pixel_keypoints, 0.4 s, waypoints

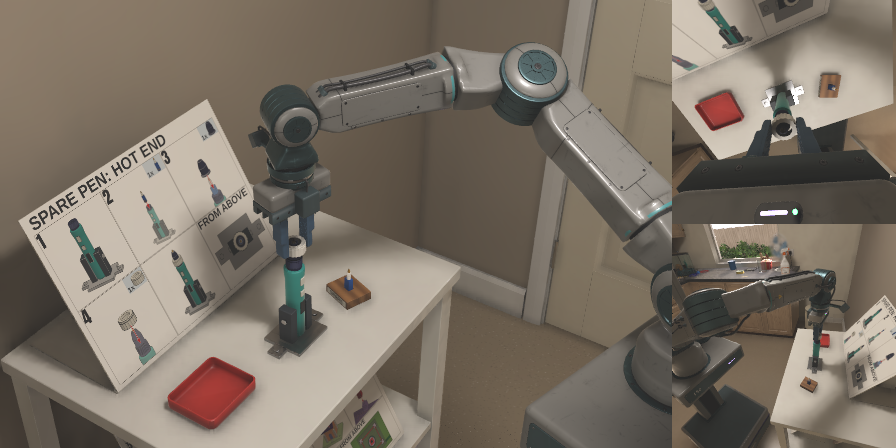R -63 29 1579, 1 80 60, 76 -40 52, 34. Camera 1151, 0 -80 -60

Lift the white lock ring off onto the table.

R470406468467511475477503464
